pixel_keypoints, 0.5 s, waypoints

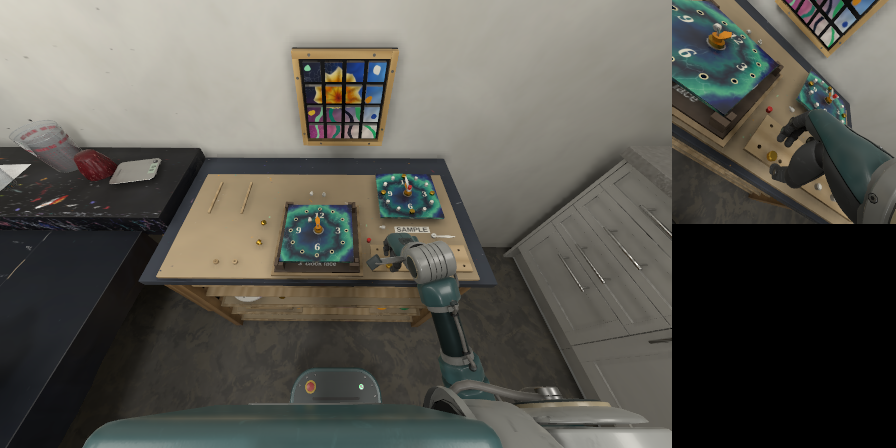R 159 103 647, 0 59 81, -6 -81 58, 34, tips 15 20 124, 24 70 125, 6 70 125, -10 40 66, -21 39 59. Base. Head 0 54. Camera 1454, 0 -59 -81

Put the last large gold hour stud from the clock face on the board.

R562521512555565515552543506t500504500i500499500m501500500r500499500l500499500
